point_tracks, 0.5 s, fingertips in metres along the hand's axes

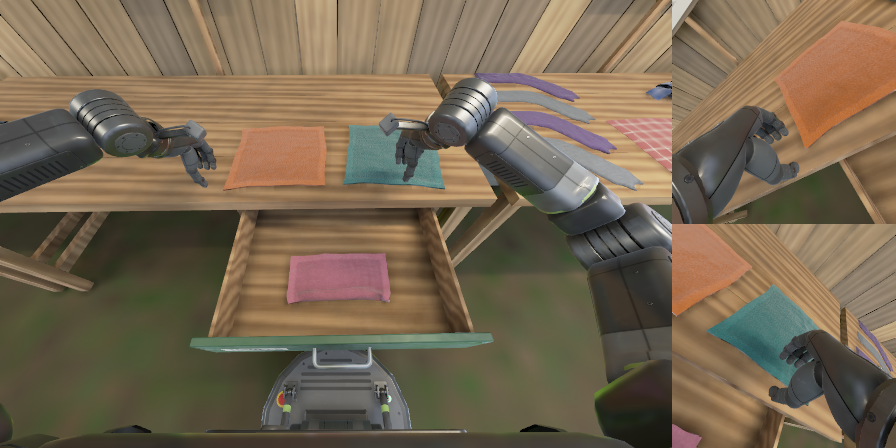R 168 -139 554, 0 57 82, -4 -82 57, 46, tips 15 16 125, 21 77 125, 4 77 126, -12 78 122, -27 80 110. L -320 -126 555, 0 56 83, 5 83 -56, 46, tips 15 -16 124, 21 -77 125, 4 -78 125, -12 -78 122, -28 -80 109. Base. Head 0 47. Camera 1263, 0 -56 -83
0: (417.5, 121.2, 0.456)
1: (405.6, 176.2, 0.536)
2: (400.0, 158.1, 0.573)
3 thumb: (0.015, 0.016, 0.125)
4 index: (0.021, 0.077, 0.125)
5 middle: (0.004, 0.077, 0.126)
6 ring: (-0.012, 0.078, 0.122)
7 little: (-0.027, 0.080, 0.110)
10: (177.5, 128.2, 0.456)
11: (202.1, 181.9, 0.537)
12: (209.5, 163.3, 0.574)
13 thumb: (0.015, -0.016, 0.124)
14 index: (0.021, -0.077, 0.125)
15 middle: (0.004, -0.078, 0.125)
16 ring: (-0.012, -0.078, 0.122)
17 little: (-0.028, -0.080, 0.109)
base: (0.000, 0.000, 0.000)
head: (-0.001, 0.822)

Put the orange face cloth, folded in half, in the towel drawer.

0: (374.6, 104.9, 0.489)
1: (369.4, 159.0, 0.570)
2: (366.3, 142.8, 0.607)
4 index: (0.021, 0.078, 0.125)
5 middle: (0.004, 0.078, 0.125)
6 ring: (-0.012, 0.077, 0.122)
10: (193.1, 113.3, 0.489)
11: (214.0, 166.0, 0.570)
12: (220.3, 149.3, 0.607)
13 thumb: (0.015, -0.017, 0.124)
16 ring: (-0.013, -0.077, 0.121)
17 little: (-0.028, -0.079, 0.110)
head: (0.001, 0.821)
